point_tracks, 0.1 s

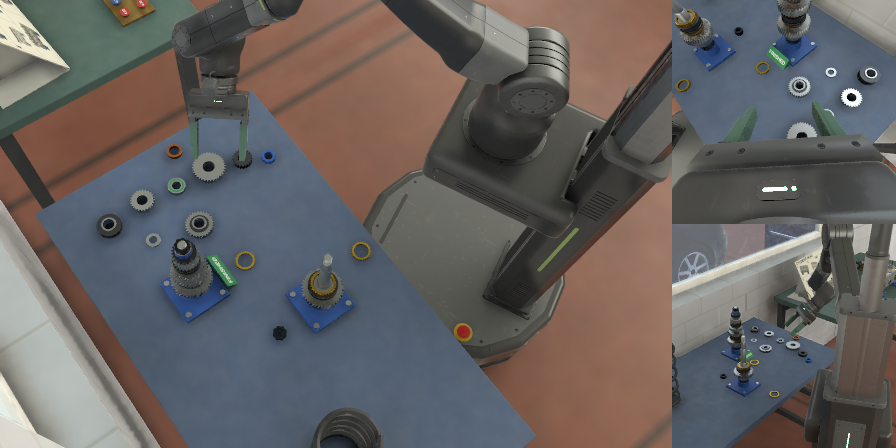R -228 -138 1439, -6 93 35, -100 -5 -5, 79. Base. Camera 1397, 7 -41 -91
0: (218.3, 90.7, 1.397)
1: (243.5, 153.5, 1.442)
2: (192.1, 150.9, 1.437)
base: (0.000, 0.000, 0.000)

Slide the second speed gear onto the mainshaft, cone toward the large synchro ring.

0: (208.4, 88.2, 1.428)
1: (232.6, 150.0, 1.474)
2: (182.2, 146.6, 1.469)
